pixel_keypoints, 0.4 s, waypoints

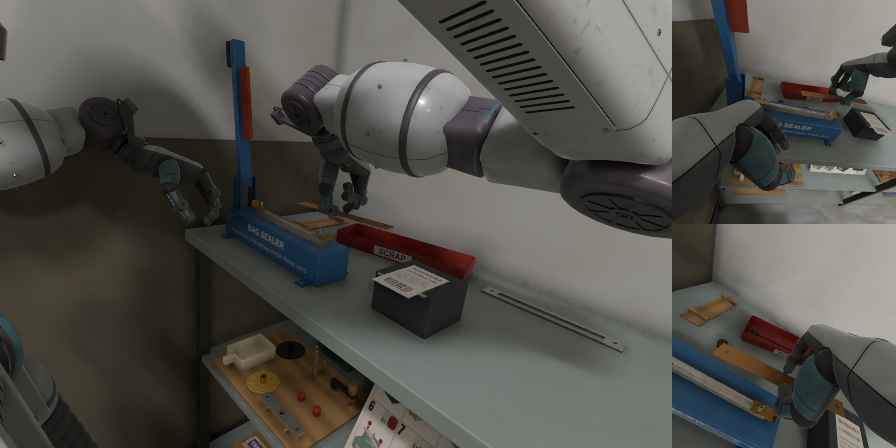R 12 -19 774, -10 94 33, 72 -16 68, 9, tips 23 36 133, 26 77 135, 9 55 83. L -277 -22 764, 45 86 -23, -57 8 -82, 30, tips 21 -33 153, 30 -83 155, 6 -83 155. Base. Camera 334, 10 -95 -29

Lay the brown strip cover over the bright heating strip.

R467389555460472559467470550t500503499i500498500m500500500 L343410500351483497375482503t500500500i500500500m500500500 B500500500
